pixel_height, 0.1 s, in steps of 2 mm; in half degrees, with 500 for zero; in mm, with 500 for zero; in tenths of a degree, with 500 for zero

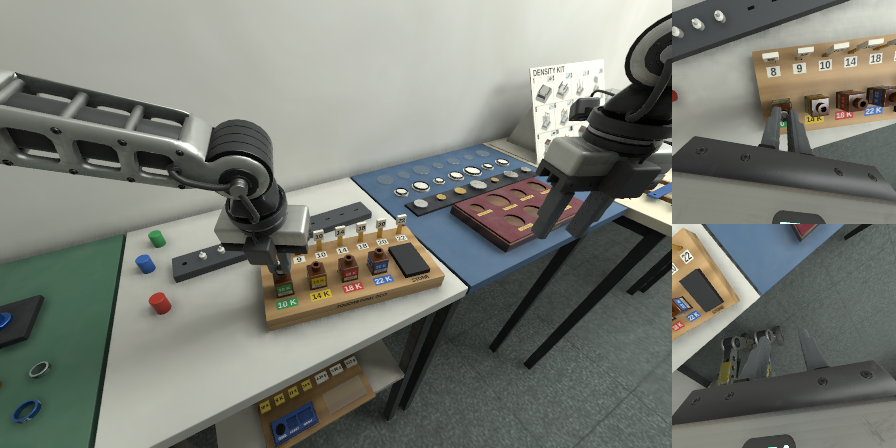R 308 239 287, 0 100 0, 100 0 4, 40. L -90 322 296, 2 97 23, 100 -1 -6, 11. Base. Camera 1241, 0 63 78, 100 0 0

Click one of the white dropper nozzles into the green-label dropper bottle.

R558226501500500500500 L279269453499500500489 B500500500
